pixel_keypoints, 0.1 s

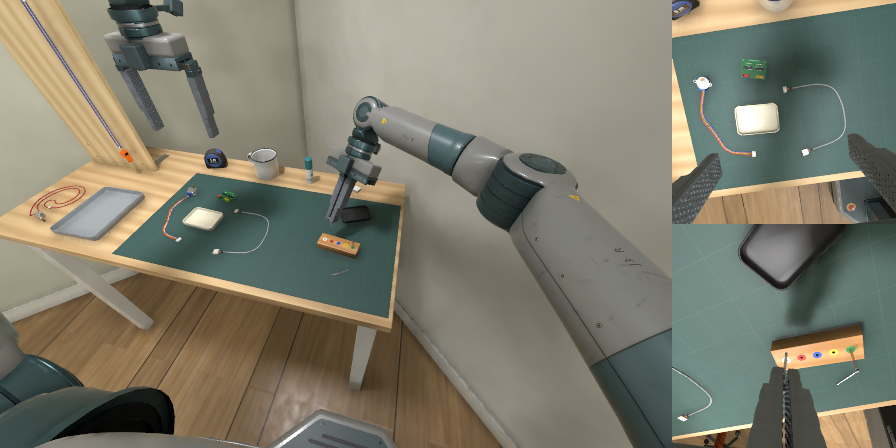R -9 -20 679, -36 86 36, 70 50 -50, 4. L -331 -211 565, 0 69 72, 97 17 -17, 128. Camera 559, 0 -69 -72

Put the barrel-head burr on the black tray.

R512415487498477511502481517 L321261500378360500319348500
